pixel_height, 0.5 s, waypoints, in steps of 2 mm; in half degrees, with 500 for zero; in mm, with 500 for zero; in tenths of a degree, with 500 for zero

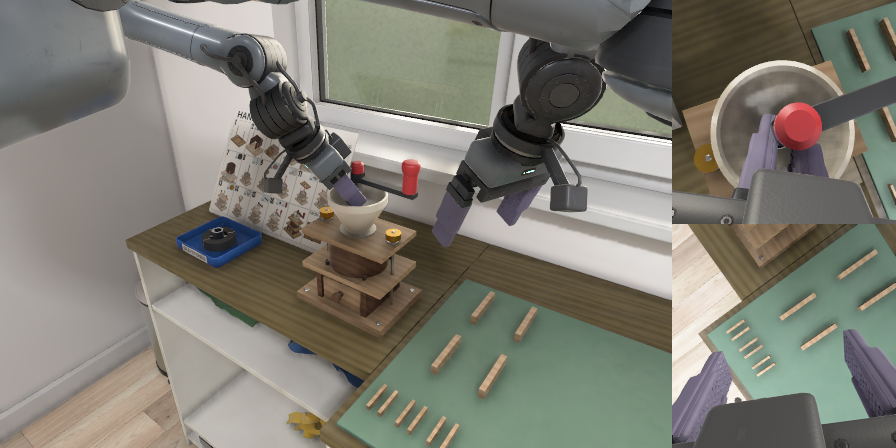R 168 292 521, -17 93 33, 89 0 45, 94. L 20 365 749, 53 82 21, 37 0 -93, 15. Base. Camera 1366, -1 49 87, 100 3 0

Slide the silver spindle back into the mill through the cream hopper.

R476220537 L354203495501500502485 B500500500
